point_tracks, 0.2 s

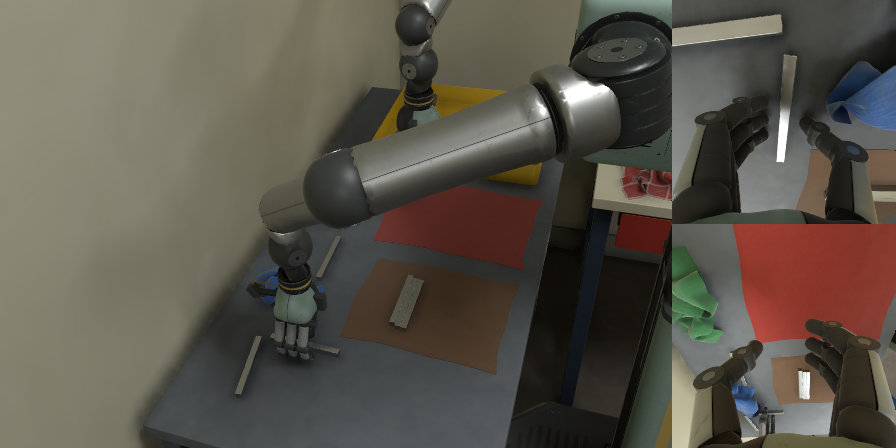R 178 -127 1520, 7 80 60, 93 16 -32, 49, tips 0 -34 145, 23 32 146, 0 33 146, -23 33 146. L -60 220 1329, 7 79 61, 36 -59 72, 36, tips 0 28 145, 23 -26 146, 0 -26 146, -23 -26 146. Base. Camera 998, -7 -79 -61
0: (417.6, 114.7, 1.448)
1: (402.1, 162.0, 1.531)
2: (433.3, 166.4, 1.509)
3: (0.000, -0.034, 0.145)
4: (0.023, 0.032, 0.146)
5: (0.000, 0.033, 0.146)
6: (-0.023, 0.033, 0.146)
10: (296.3, 293.8, 1.256)
11: (308.8, 329.7, 1.349)
12: (297.3, 350.7, 1.309)
13: (0.000, 0.028, 0.145)
14: (0.023, -0.026, 0.146)
15: (0.000, -0.026, 0.146)
16: (-0.023, -0.026, 0.146)
base: (0.000, 0.000, 0.000)

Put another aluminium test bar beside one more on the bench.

0: (417.6, 114.8, 1.448)
1: (402.1, 162.1, 1.531)
2: (433.3, 166.4, 1.509)
4: (0.023, 0.033, 0.146)
10: (296.2, 293.7, 1.256)
11: (308.3, 330.2, 1.348)
12: (297.6, 349.8, 1.311)
13: (0.000, 0.024, 0.145)
14: (0.023, -0.023, 0.146)
15: (0.000, -0.023, 0.146)
16: (-0.023, -0.023, 0.146)
